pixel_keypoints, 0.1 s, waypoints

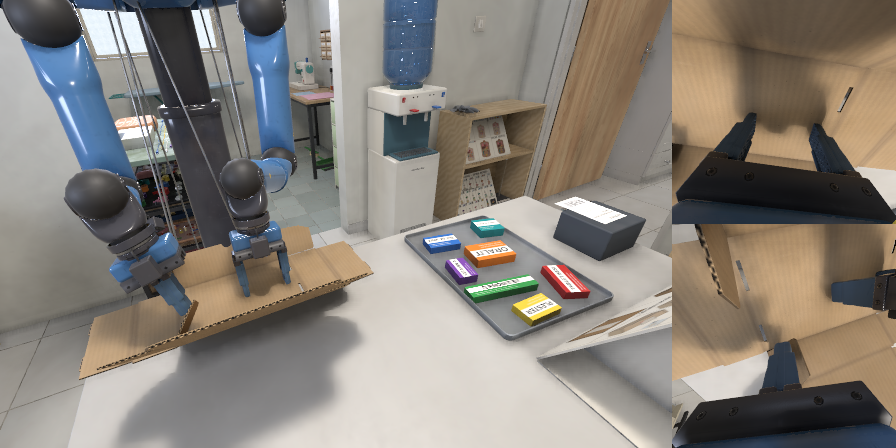R -269 143 563, 37 84 40, 86 -47 20, 0. L -146 123 671, 12 93 35, 91 -25 33, 75. Base. Camera 1234, -5 -86 -51

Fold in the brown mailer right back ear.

R274552453314641457326631457 L420512509455579510409600507 B500500500
